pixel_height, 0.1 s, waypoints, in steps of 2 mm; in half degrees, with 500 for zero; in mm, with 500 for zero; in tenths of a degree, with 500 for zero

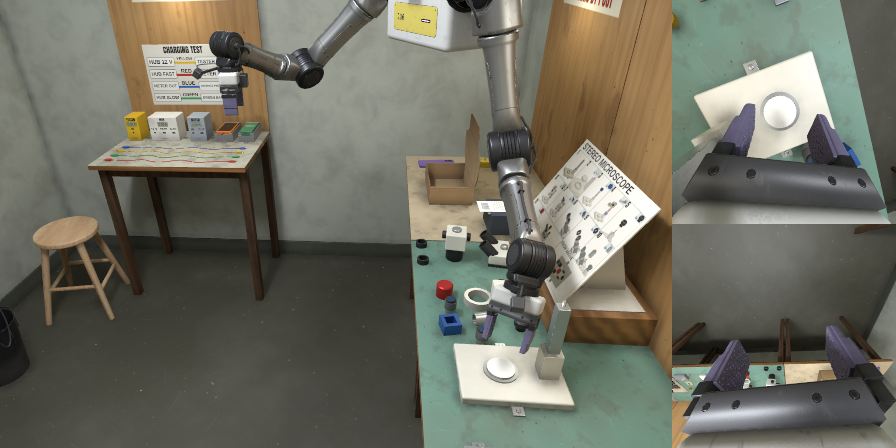R -314 383 1422, -1 100 -1, -3 1 100, 94. L 332 700 750, -26 90 -36, -81 0 59, 66. Base. Camera 1587, -1 49 87, 100 3 0

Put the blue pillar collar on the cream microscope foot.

R233105602 L501338444499511496500 B500500500
